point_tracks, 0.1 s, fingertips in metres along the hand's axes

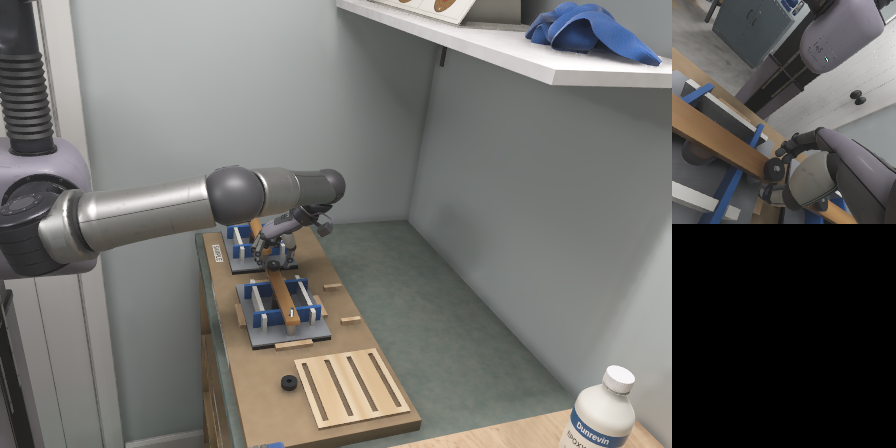R -129 81 1111, -9 89 45, -99 -7 -7, 36, tips 13 15 105, 20 63 105, 6 63 105, -9 34 55. Base. Camera 679, 9 -89 -45
0: (275.9, 210.1, 1.057)
1: (286.9, 262.5, 1.114)
2: (259.8, 260.8, 1.109)
3 thumb: (0.013, 0.015, 0.105)
4 index: (0.020, 0.063, 0.105)
5 middle: (0.006, 0.063, 0.105)
6 ring: (-0.009, 0.034, 0.055)
base: (0.000, 0.000, 0.000)

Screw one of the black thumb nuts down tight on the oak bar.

0: (275.5, 210.2, 1.056)
1: (285.8, 261.3, 1.117)
2: (260.8, 262.5, 1.104)
3 thumb: (0.013, 0.019, 0.105)
4 index: (0.020, 0.061, 0.105)
